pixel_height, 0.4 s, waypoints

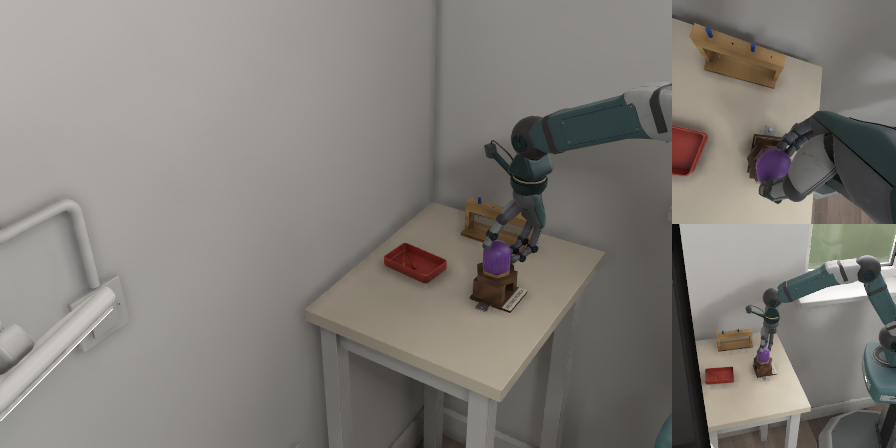R 279 821 1250, -57 80 -21, 74 60 29, 48, tips 16 10 124, 22 73 125, 4 75 125. Camera 923, -2 51 86, 100 5 0

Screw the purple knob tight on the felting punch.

R502252100499589500485t501507500i500497499m500497500
